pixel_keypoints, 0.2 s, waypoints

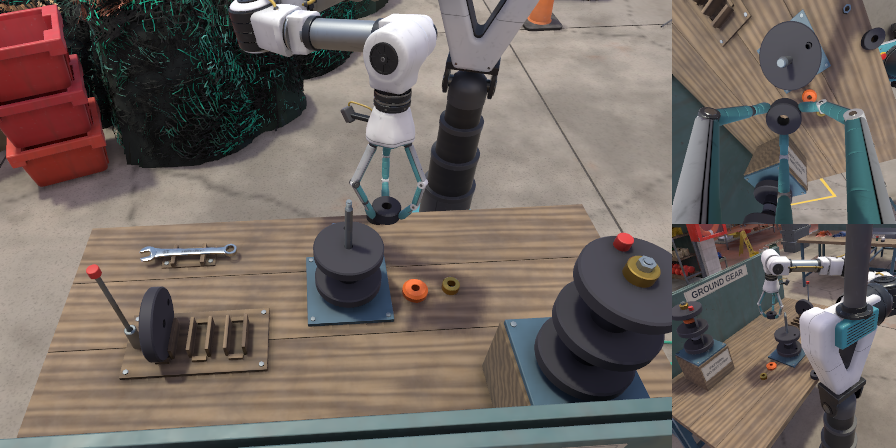R 93 -29 944, 1 79 61, 88 -30 37, 48, tips 0 -29 198, 26 16 199, -27 16 199. Base. Camera 971, -1 -68 -73

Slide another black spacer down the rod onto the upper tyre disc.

R521366503513462501533443505t500516497i478486493m524487493 B500500500
